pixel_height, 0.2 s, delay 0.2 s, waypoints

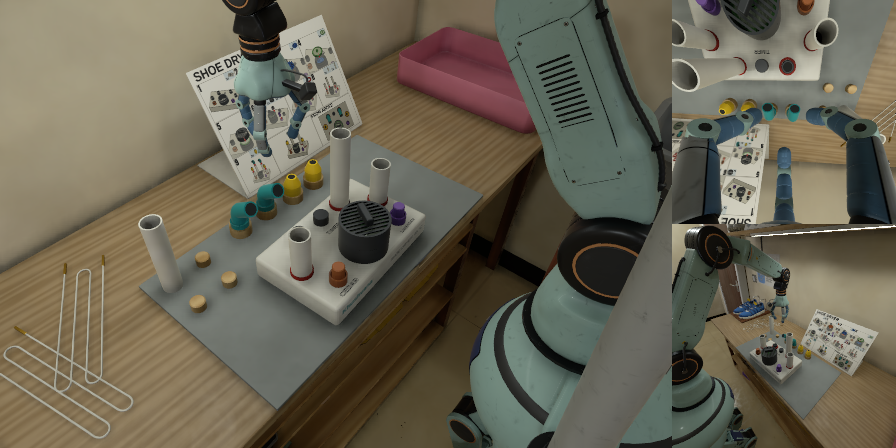R -107 478 701, 2 100 0, -92 2 -39, 57, tips 0 -36 146, 32 19 146, -32 19 146. Base. Camera 756, 0 70 71, 100 -1 0

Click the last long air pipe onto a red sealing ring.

R242149267500501502501t500499500i500500500m500500500 B500500500
